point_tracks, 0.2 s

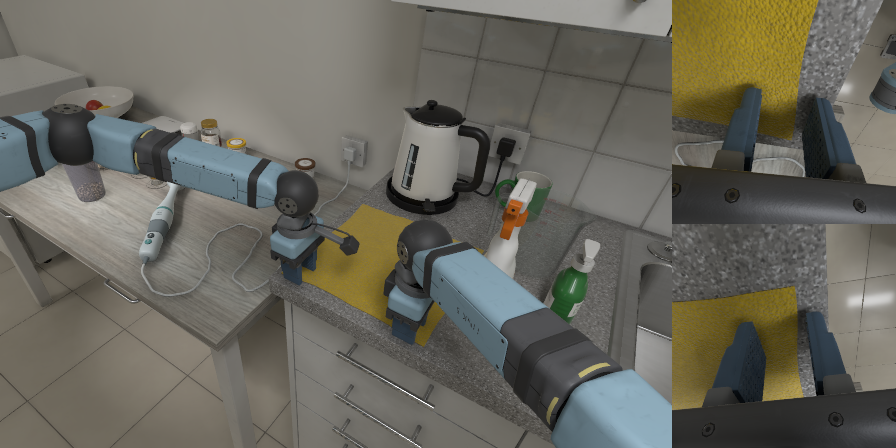R 123 168 685, -1 78 62, -54 52 -66, 34. L -69 86 785, -1 78 62, -54 52 -66, 34. Camera 560, 3 -80 -60
0: (418.6, 272.6, 0.610)
1: (415.4, 312.8, 0.702)
2: (401.6, 334.7, 0.667)
10: (295.9, 218.3, 0.710)
11: (290.2, 276.5, 0.767)
12: (307.1, 259.8, 0.803)

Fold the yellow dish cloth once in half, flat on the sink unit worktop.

0: (418.7, 273.5, 0.610)
1: (414.0, 316.0, 0.698)
2: (403.3, 333.0, 0.671)
10: (295.3, 218.8, 0.711)
11: (291.5, 274.9, 0.771)
12: (304.9, 262.1, 0.799)
